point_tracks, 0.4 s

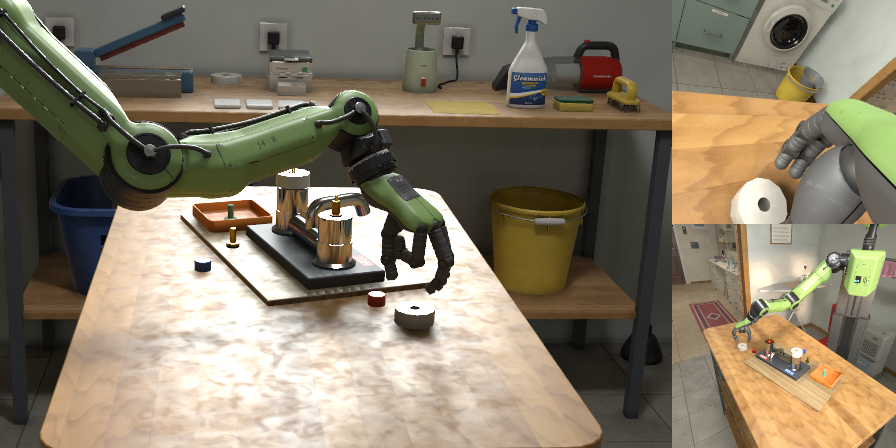R 102 69 1484, -3 96 28, 80 19 -57, 51, tips 15 14 125, 23 81 125, 6 81 125, -10 40 65. Base. Camera 547, 4 -96 -28
0: (416.5, 187.3, 1.450)
1: (389.6, 269.1, 1.504)
2: (434.6, 281.0, 1.463)
3: (0.015, 0.014, 0.125)
4: (0.023, 0.081, 0.125)
5: (0.006, 0.081, 0.125)
6: (-0.010, 0.040, 0.065)
base: (0.000, 0.000, 0.000)

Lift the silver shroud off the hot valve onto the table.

0: (381.4, 129.4, 1.493)
1: (352.5, 211.5, 1.543)
2: (402.0, 220.4, 1.510)
3: (0.015, 0.011, 0.125)
4: (0.023, 0.082, 0.125)
5: (0.006, 0.082, 0.125)
6: (-0.010, 0.040, 0.066)
base: (0.000, 0.000, -0.001)
